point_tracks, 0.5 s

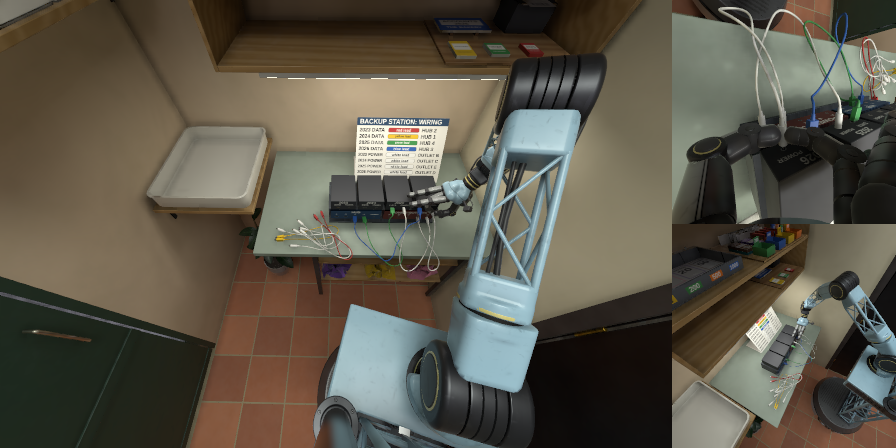R 397 -46 985, -50 55 67, -86 -35 -36, 3, tips 0 -16 157, 30 126 156, 0 10 159, -30 122 160. Base. Camera 898, 0 -55 -83
0: (454.5, 193.7, 0.905)
1: (432.3, 212.9, 0.989)
2: (428.3, 210.9, 0.981)
3: (0.000, -0.016, 0.157)
4: (0.030, 0.126, 0.156)
5: (0.000, 0.010, 0.159)
6: (-0.030, 0.122, 0.160)
base: (0.000, 0.000, 0.000)

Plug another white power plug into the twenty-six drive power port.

0: (453.3, 191.4, 0.913)
1: (431.1, 210.6, 0.997)
2: (427.7, 208.8, 0.989)
3: (0.000, 0.001, 0.146)
5: (0.000, -0.017, 0.140)
6: (-0.030, 0.123, 0.159)
